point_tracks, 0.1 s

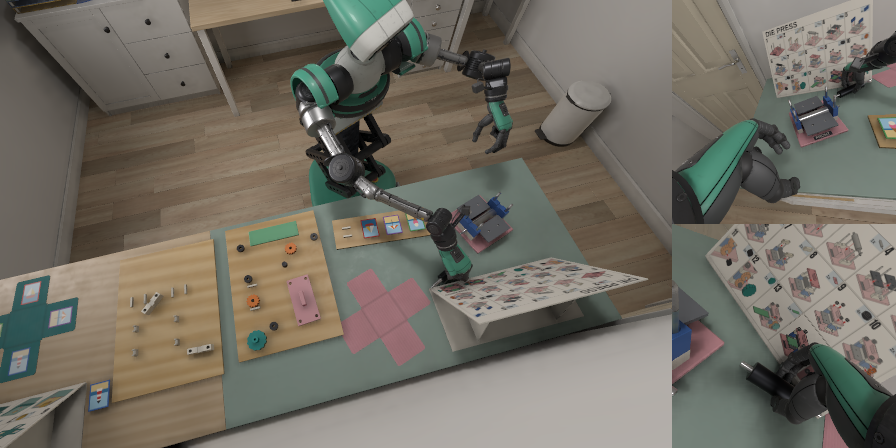R 375 145 1023, 6 46 88, 63 67 -39, 24, tips 15 26 124, 24 65 125, 7 65 125, -10 40 63, -21 39 57. L 482 -262 1048, -21 58 79, -61 -71 36, 43, tips 15 -17 125, 24 -76 125, 6 -76 126, -10 -40 66, -21 -39 59. Base. Camera 1021, -4 -43 -90
0: (463.2, 254.3, 0.917)
1: (446.8, 263.4, 1.032)
2: (457.3, 273.4, 1.015)
3: (0.015, 0.026, 0.124)
4: (0.024, 0.065, 0.125)
5: (0.007, 0.065, 0.125)
6: (-0.010, 0.040, 0.063)
7: (-0.021, 0.039, 0.057)
10: (505.1, 111.8, 0.954)
11: (474.5, 137.2, 1.059)
12: (489.5, 149.1, 1.037)
13: (0.015, -0.017, 0.125)
14: (0.024, -0.076, 0.125)
15: (0.006, -0.076, 0.126)
16: (-0.010, -0.040, 0.066)
17: (-0.021, -0.039, 0.059)
base: (0.000, 0.000, 0.000)

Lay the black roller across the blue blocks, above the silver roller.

0: (463.3, 254.2, 0.917)
1: (448.6, 265.0, 1.029)
2: (455.6, 271.7, 1.017)
3: (0.018, 0.056, 0.113)
4: (0.021, 0.048, 0.120)
5: (0.005, 0.051, 0.119)
6: (-0.010, 0.040, 0.060)
7: (-0.020, 0.039, 0.055)
10: (505.1, 111.8, 0.954)
11: (474.6, 137.1, 1.059)
12: (489.6, 149.1, 1.037)
14: (0.024, -0.076, 0.126)
16: (-0.010, -0.040, 0.067)
